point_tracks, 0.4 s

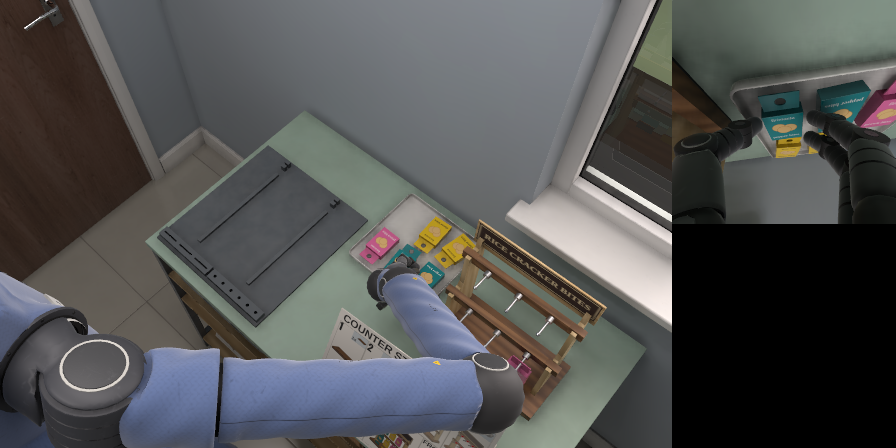R 219 151 1758, 42 5 90, -61 -73 32, 55, tips 0 -40 176, 15 38 178, -15 38 178. Base. Camera 1620, -4 -53 -85
0: (403.8, 282.3, 1.649)
1: (428.5, 291.8, 1.746)
2: (409.8, 270.0, 1.770)
3: (0.000, -0.040, 0.176)
4: (0.015, 0.038, 0.178)
5: (-0.015, 0.038, 0.178)
base: (0.000, 0.000, 0.000)

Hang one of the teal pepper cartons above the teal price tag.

0: (400.9, 279.8, 1.653)
1: (426.3, 290.1, 1.748)
2: (406.9, 267.5, 1.774)
3: (0.000, -0.041, 0.176)
4: (0.015, 0.040, 0.178)
5: (-0.015, 0.040, 0.178)
